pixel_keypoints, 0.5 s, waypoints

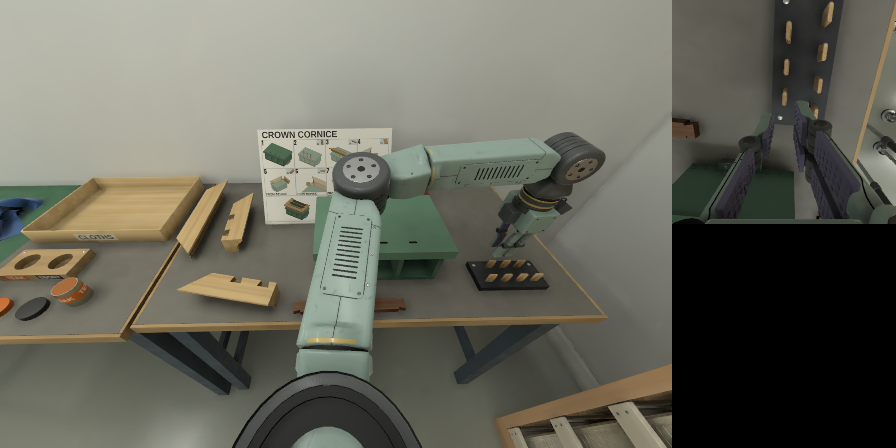R 412 55 582, 4 69 72, 7 72 -69, 20. Base. Camera 1350, 0 -72 -69

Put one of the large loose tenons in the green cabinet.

R683496571655537554663555554 B500500500
